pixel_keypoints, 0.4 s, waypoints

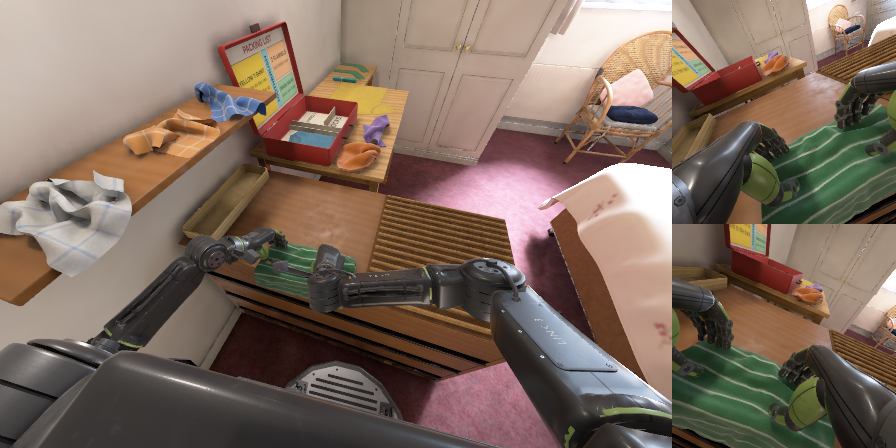R -53 122 660, -25 42 87, 30 -82 48, 40, tips 15 19 124, 21 74 126, 4 74 125, -12 75 122, -27 77 110. L -172 90 682, 34 57 75, -31 82 -48, 40, tips 15 -19 124, 21 -74 125, 4 -74 125, -13 -75 122, -28 -77 109. Base. Head 12 50. Camera 1314, 0 -64 -77

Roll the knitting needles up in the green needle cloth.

R490553510480576523485552509t500500500i500500500m500499500r500500500l500500500 L419520512440561519449531516t500500500i500500500l500500500 B500500500 E499500
